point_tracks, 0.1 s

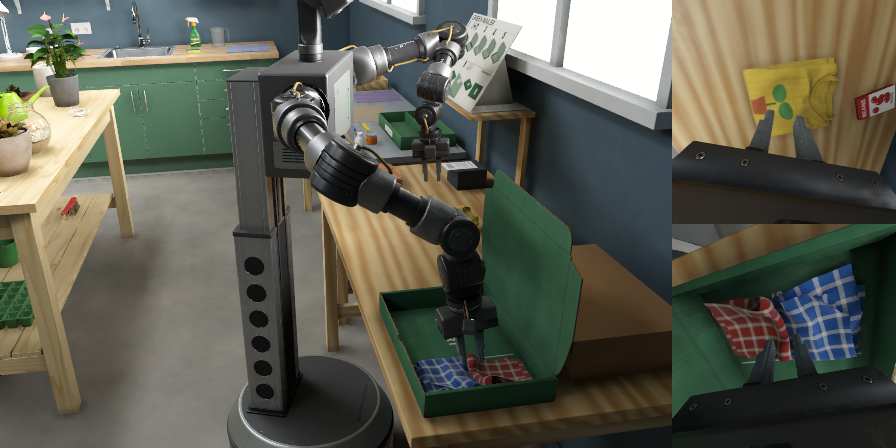R 276 269 1291, 20 88 43, -97 24 -5, 24. L 303 -148 1994, 11 90 42, 97 -2 -22, 28. Base. Camera 1658, -2 -91 -41
0: (464.2, 306.3, 1.240)
1: (481.0, 352.3, 1.292)
2: (460.2, 357.8, 1.290)
10: (429.5, 139.6, 1.944)
11: (439.0, 175.9, 1.989)
12: (423.7, 176.4, 1.999)
base: (0.000, 0.000, 0.000)

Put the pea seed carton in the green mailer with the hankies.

0: (463.9, 305.1, 1.239)
1: (480.7, 351.2, 1.291)
2: (459.8, 356.6, 1.289)
10: (429.5, 139.6, 1.944)
11: (439.1, 175.9, 1.989)
12: (423.7, 176.4, 1.999)
